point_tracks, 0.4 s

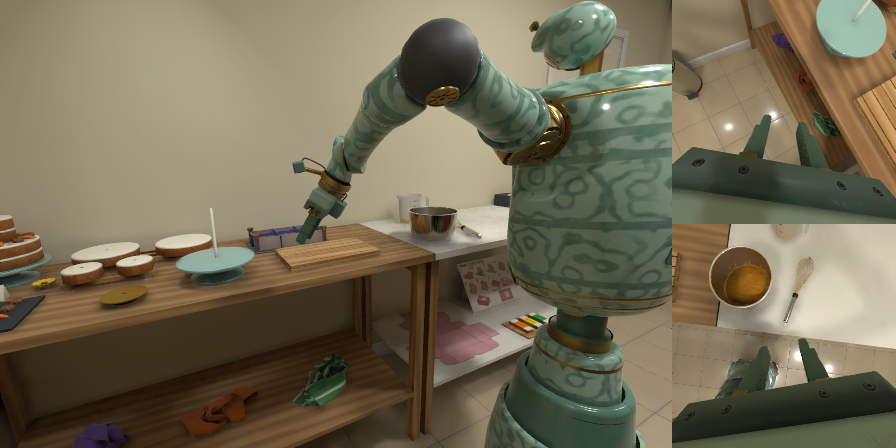R 637 -247 1165, -19 82 54, 71 -27 65, 40. L -70 26 714, -48 81 32, 25 -22 94, 36. Base. Camera 1222, -3 -97 -22
0: (522.6, 125.0, 1.100)
1: (503.1, 157.9, 1.146)
2: (508.8, 155.8, 1.185)
10: (329.5, 189.8, 0.675)
11: (308.5, 231.3, 0.740)
12: (300.1, 237.7, 0.687)
base: (0.000, 0.000, 0.000)

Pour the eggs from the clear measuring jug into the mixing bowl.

0: (522.3, 125.1, 1.101)
1: (502.8, 158.0, 1.146)
2: (508.5, 155.8, 1.185)
10: (329.1, 189.9, 0.676)
11: (308.2, 231.5, 0.741)
12: (299.8, 237.8, 0.688)
base: (0.002, -0.098, 0.190)
